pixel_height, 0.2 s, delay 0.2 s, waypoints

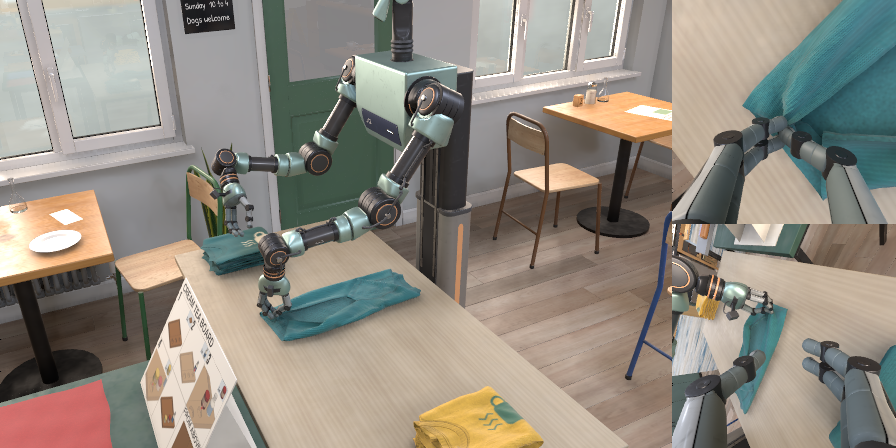R -318 838 1739, 29 69 -66, -69 63 36, 40, tips 0 -29 146, 12 28 147, -12 28 147. L -213 1001 1506, -9 98 20, 97 13 -22, 0, tips 0 3 142, 12 -5 145, -12 -6 145. Base. Camera 1035, -2 43 90, 100 4 0

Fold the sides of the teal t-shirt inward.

R242227196499500499501t500500500i500500500m500500500 L273315026500499500500t500496498i500505497m500505497 B500500500
